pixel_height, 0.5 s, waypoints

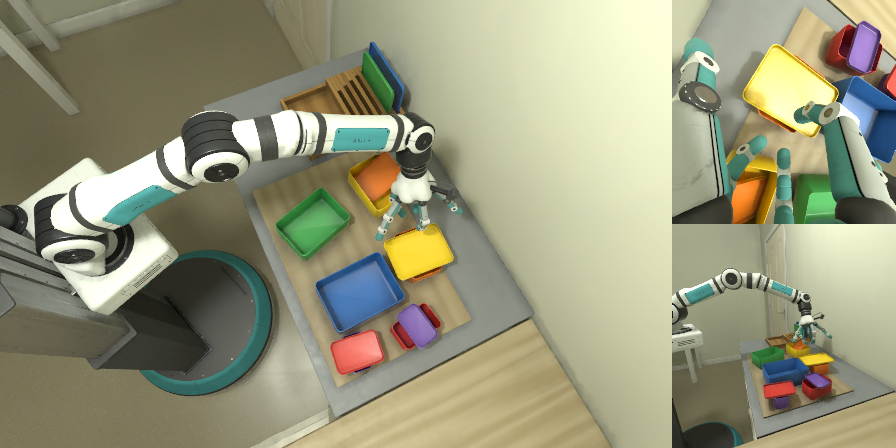R 218 953 376, 16 90 -40, -99 15 -5, 154, tips 0 -111 135, 31 -10 146, 67 92 133, -18 25 147, -29 -9 147. Base. Camera 1104, 2 94 35, 100 -2 0

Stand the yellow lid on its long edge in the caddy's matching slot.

R414226134496498501499t500502501i500501500m500500500r500500500l500500500 B500500500
